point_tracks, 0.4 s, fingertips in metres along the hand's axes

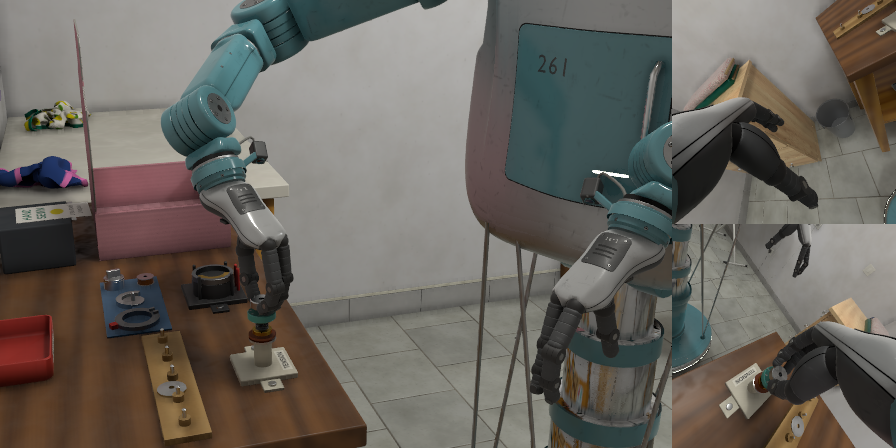R -89 86 999, 0 94 33, 61 26 -75, 18, tips 15 31 124, 24 63 126, 5 64 125. L 241 140 835, 0 94 33, 75 -22 63, 96, tips 15 12 123, 21 -106 124, 4 -106 125. Camera 1306, 0 -94 -33
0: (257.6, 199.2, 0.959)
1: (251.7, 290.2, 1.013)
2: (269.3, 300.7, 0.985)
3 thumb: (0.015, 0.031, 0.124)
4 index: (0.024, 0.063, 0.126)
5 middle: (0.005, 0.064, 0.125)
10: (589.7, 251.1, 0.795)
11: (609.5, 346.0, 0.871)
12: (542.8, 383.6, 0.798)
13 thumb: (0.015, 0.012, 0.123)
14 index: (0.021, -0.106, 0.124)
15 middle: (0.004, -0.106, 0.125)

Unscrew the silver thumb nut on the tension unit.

0: (257.8, 198.9, 0.959)
1: (250.2, 295.6, 0.997)
2: (270.1, 295.3, 0.998)
3 thumb: (0.017, 0.047, 0.118)
4 index: (0.022, 0.052, 0.122)
5 middle: (0.006, 0.056, 0.122)
10: (589.7, 251.0, 0.795)
11: (609.4, 345.8, 0.871)
12: (542.8, 383.5, 0.798)
